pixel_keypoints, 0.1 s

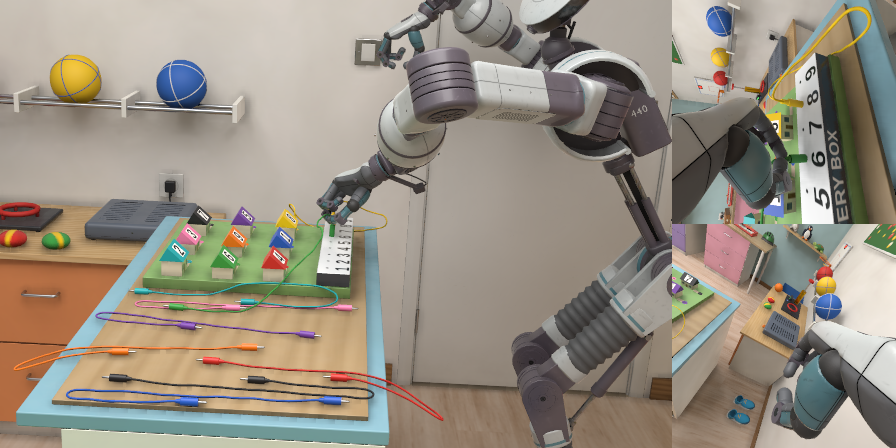R 184 -449 2562, -4 96 28, -99 -7 9, 8, tips 24 38 133, 27 78 136, 8 54 93. L -19 -4 2084, -57 81 -13, 56 27 -79, 0, tips 23 -48 132, 28 -65 135, 9 -55 90. Base. Camera 688, 5 -96 -28

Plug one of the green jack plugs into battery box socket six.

R564205500565269500558268500t500501499i500500500m500500499 L519443501493506501489502501t501494498i501506498m500500497 B500500500
